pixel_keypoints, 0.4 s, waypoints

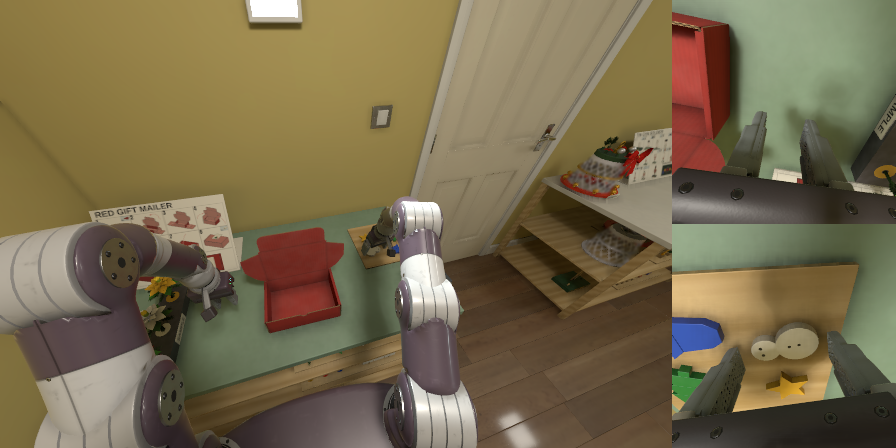R 159 100 934, -12 54 83, -91 27 -31, 85. L -320 225 653, 1 64 77, -97 19 -15, 36. Base. Camera 726, 0 -75 -66

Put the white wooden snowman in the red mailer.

R545516507547531506526542507 L372587500 B500500500
